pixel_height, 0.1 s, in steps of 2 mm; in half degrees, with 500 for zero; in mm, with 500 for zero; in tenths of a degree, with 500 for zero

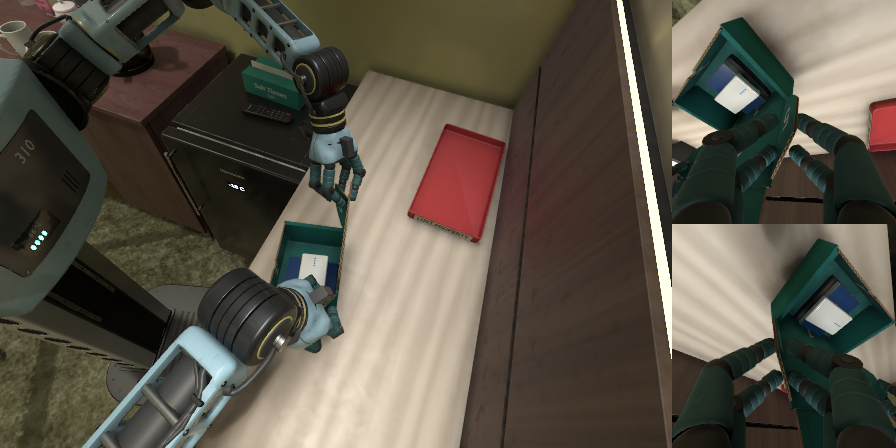R -5 504 157, 28 91 30, -51 -12 85, 6, tips 19 -13 130, 19 8 129, -19 10 130, -19 -9 129. L 30 506 391, 18 91 -37, 74 12 67, 13, tips 19 16 132, 19 -13 131, -19 -14 131, -19 13 131. Base. Camera 1534, 4 84 54, 100 -4 0

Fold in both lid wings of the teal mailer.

R315306514510532511494t500506499i500494498m500492497r500507497 L336197514494468513497t500496499i500499500m500501500 B500500500
